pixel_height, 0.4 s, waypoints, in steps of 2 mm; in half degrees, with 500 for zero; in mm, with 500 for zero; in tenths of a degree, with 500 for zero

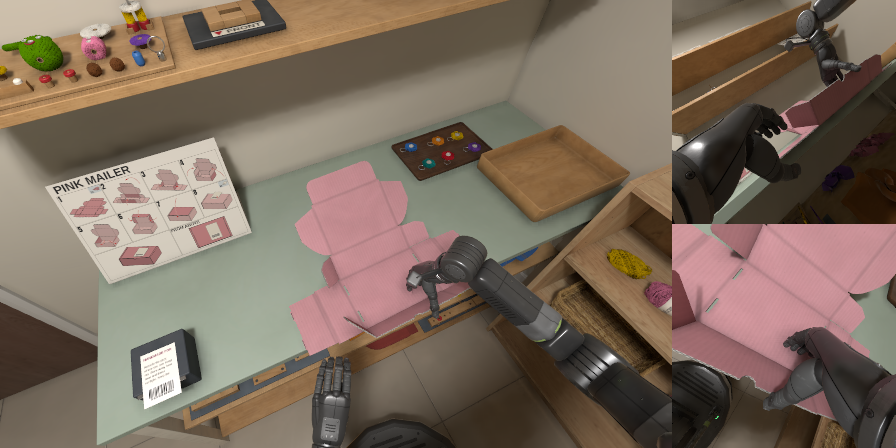R 187 783 336, 7 93 -37, -38 37 85, 91, tips 15 -4 125, 21 100 125, 4 102 124, -12 102 121, -28 100 105. L -22 802 163, 6 51 86, -15 86 -49, 60, tips 15 -9 125, 21 -84 125, 4 -84 125, -12 -85 122, -28 -87 109. Base. Camera 1640, -4 80 60, 100 4 0

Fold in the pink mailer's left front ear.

R423300429497500499505t501492498i500505499m501504502r500505500l500505497 L340374419499499500501t499500499i500501500m500500500r500500500l500500500 B500500500
